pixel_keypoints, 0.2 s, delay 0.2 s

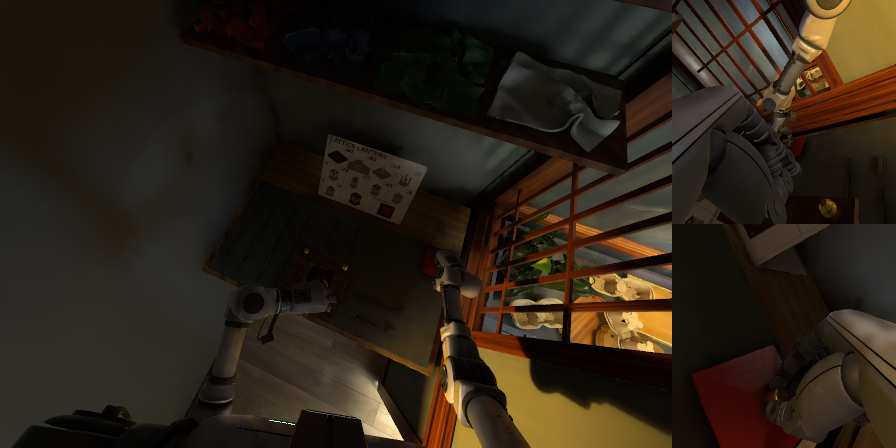R 428 164 970, 19 33 92, -13 -92 36, 8, tips 15 34 124, 21 57 125, 5 56 125, -11 40 61, -27 38 56. L -26 231 657, 35 35 87, -93 25 27, 0, tips 21 -44 80, 20 -47 125, 5 -44 74, -11 -40 66, -27 -37 60. Base. Camera 1023, 0 -36 -93

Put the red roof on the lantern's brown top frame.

R601528447594548450592542447t504530486i499484493m500486493r500501496l500501497 L471617500486621502494619498t500500500i500499501m500500500r500500500l500500500 B500500500
